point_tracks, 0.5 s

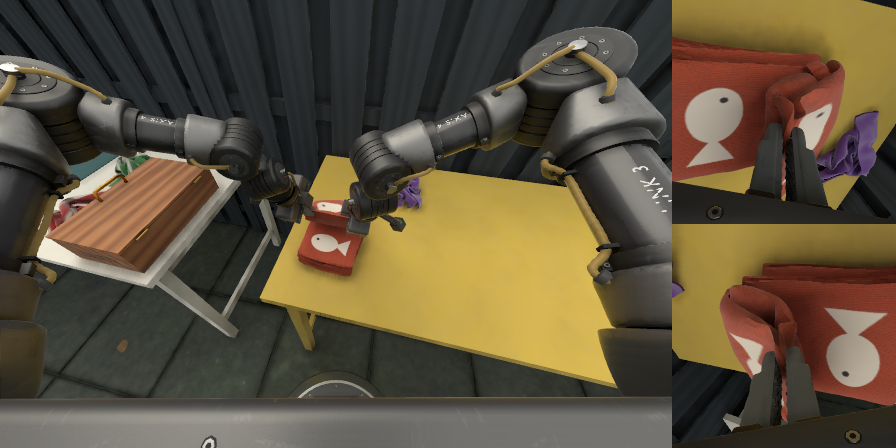R 49 -13 619, -9 17 98, -21 96 -19, 6. L -74 -38 639, 32 25 92, 22 -96 18, 5. Base. Camera 1420, 0 -65 -76
0: (362.0, 208.1, 0.501)
1: (353.8, 213.8, 0.622)
2: (352.0, 222.9, 0.617)
10: (287.5, 194.4, 0.530)
11: (310.0, 205.5, 0.642)
12: (308.0, 213.9, 0.637)
base: (0.000, 0.000, 0.000)

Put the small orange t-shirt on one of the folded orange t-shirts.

0: (355.9, 240.8, 0.497)
1: (350.1, 234.6, 0.617)
2: (348.3, 243.7, 0.616)
10: (281.4, 225.1, 0.525)
11: (305.9, 226.3, 0.637)
12: (304.5, 233.2, 0.636)
